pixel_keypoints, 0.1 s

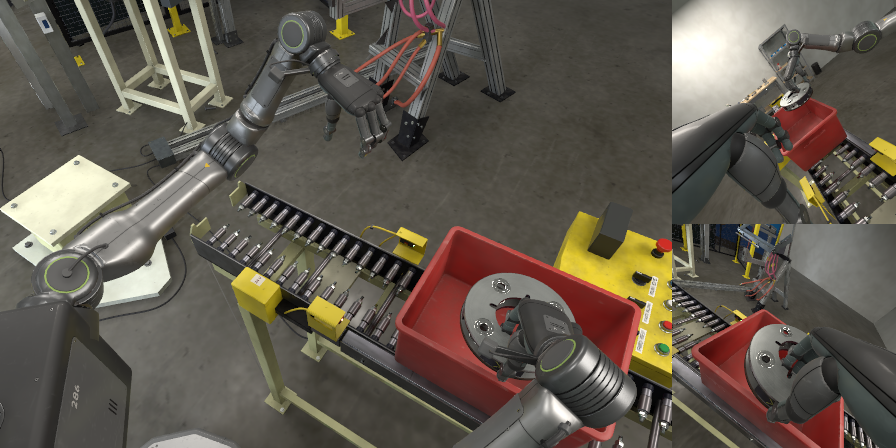R 282 203 734, -8 56 82, 39 -74 55, 35, tips 13 12 150, 26 71 148, 6 57 143, -15 73 143, -23 40 74. L 48 -157 911, 21 75 63, -70 -34 63, 84, tips 20 34 138, 29 -74 145, 8 -62 139, -14 -71 140, -22 -40 74. Camera 971, -2 -63 -77

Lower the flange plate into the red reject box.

R704633499668687511674657496t499526498i499485494m501489493r500493498l500500500 L509299503503373500538389505t500504498i500501500m501500500r500499500l500500501
